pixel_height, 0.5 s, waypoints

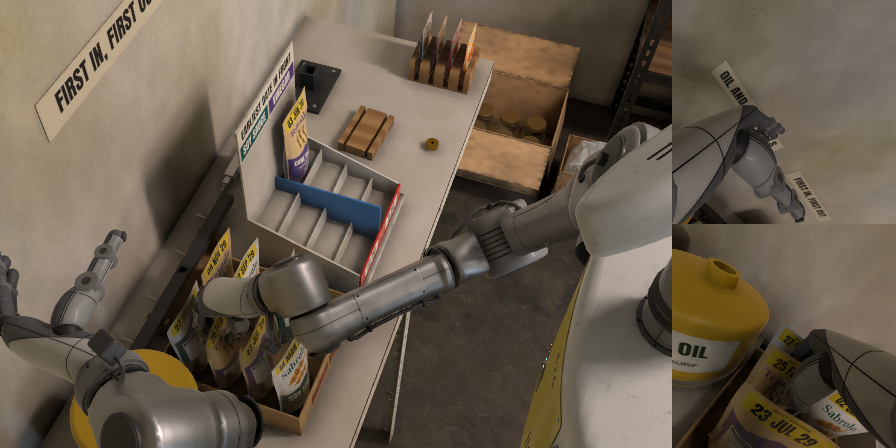R -184 1169 674, -13 99 4, -94 -13 32, 12, tips 16 36 134, 25 65 136, 6 63 136, -12 63 132. L -273 655 469, -9 -2 100, 97 -24 8, 104, tips 9 10 133, 25 -112 135, 7 -113 135, -11 -113 131. Base. Camera 1294, 0 79 61, 100 0 0

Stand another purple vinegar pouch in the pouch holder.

R220334121500500500488t500502500i500489500m500490499r500489499 L053250640 B500500500
